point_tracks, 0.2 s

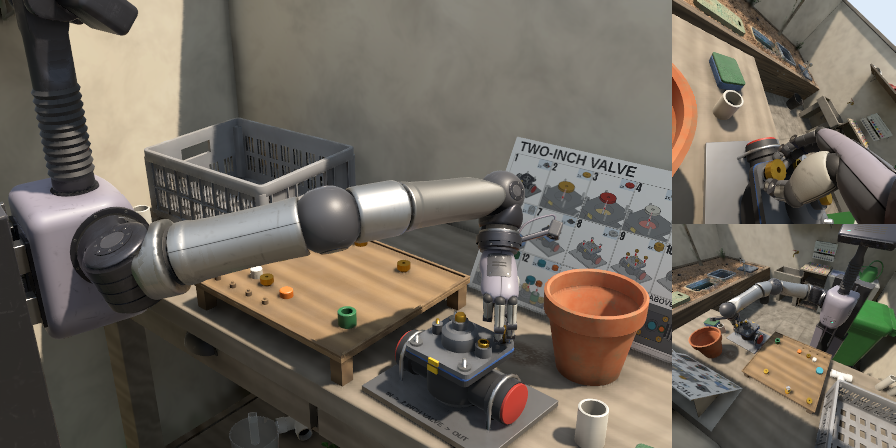R 247 156 1168, 4 91 42, -18 42 -89, 20, tips 11 22 104, 20 55 105, 5 55 105, -9 36 46. Base. Camera 768, -4 -91 -42
0: (507.1, 256.7, 1.117)
1: (502.4, 321.7, 1.186)
2: (502.6, 336.4, 1.150)
3: (0.011, 0.022, 0.104)
4: (0.020, 0.055, 0.105)
5: (0.005, 0.055, 0.105)
6: (-0.009, 0.036, 0.046)
base: (0.000, 0.000, 0.000)

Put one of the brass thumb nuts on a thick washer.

0: (506.9, 257.3, 1.118)
1: (497.9, 321.5, 1.189)
2: (507.9, 337.8, 1.149)
3: (0.012, 0.019, 0.104)
4: (0.020, 0.058, 0.105)
5: (0.005, 0.058, 0.105)
6: (-0.009, 0.037, 0.046)
